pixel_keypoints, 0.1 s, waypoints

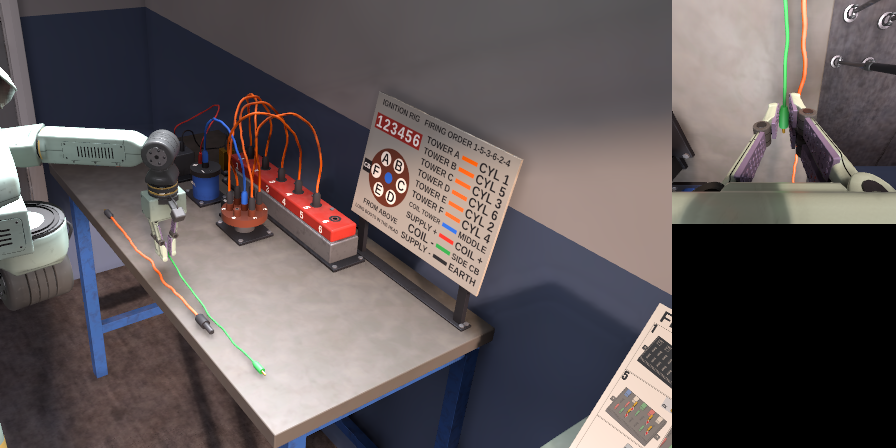R -383 57 1564, -7 86 51, -80 25 -54, 12. Base. Camera 909, 7 -87 -50

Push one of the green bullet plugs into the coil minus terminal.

R308417506315486503307490507 B500500500
